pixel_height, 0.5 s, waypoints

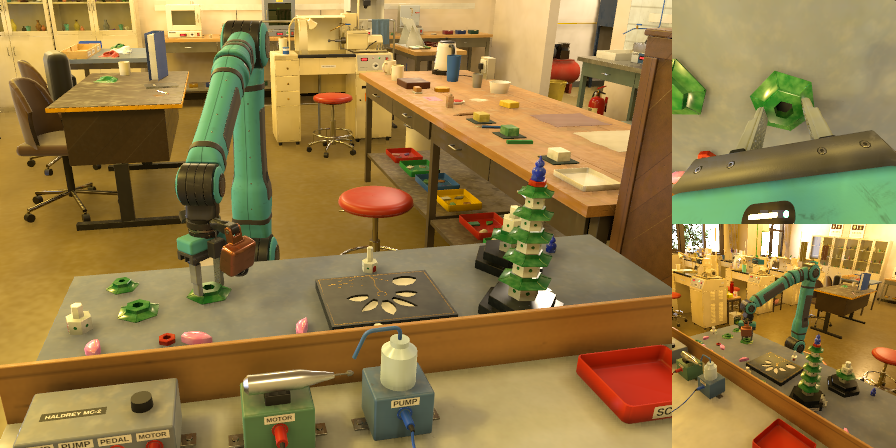R -270 595 1141, 0 100 0, 61 0 80, 48. Camera 619, 0 37 93, 100 0 0

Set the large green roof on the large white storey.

R222259079500501500489
